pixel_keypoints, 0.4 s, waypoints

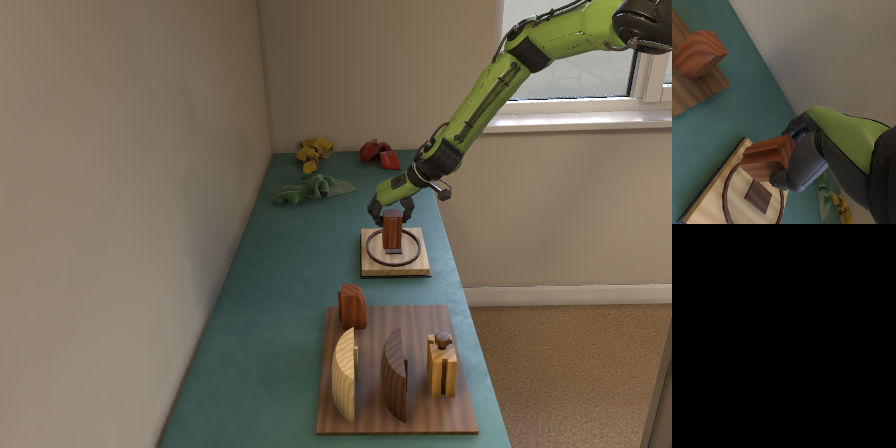R 134 -12 1367, 5 61 79, -100 3 3, 38, tips 16 19 124, 24 73 125, 7 73 125, -10 43 56. Base. Camera 1547, -4 -90 -44

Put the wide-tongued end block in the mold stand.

R553381598560432589544433589t502525493i498486497m499487496r500500500 B500500500
